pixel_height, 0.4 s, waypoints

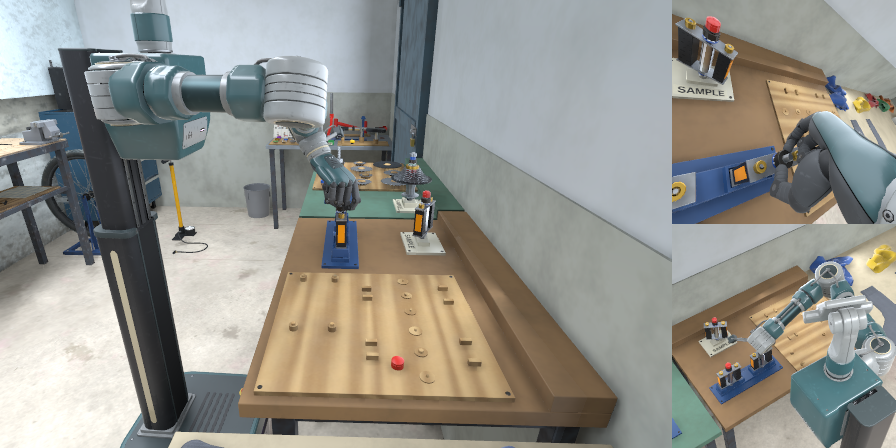R 14 326 875, 0 100 0, 74 -1 -67, 9, tips 17 30 107, 18 63 108, 7 45 62, -10 43 56, -22 42 51. Base. Camera 440, 0 38 92, 100 -1 0

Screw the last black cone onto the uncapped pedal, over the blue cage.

R341209114499409501504t499497500i500503500m500499501r501499500l500500500 B500500500
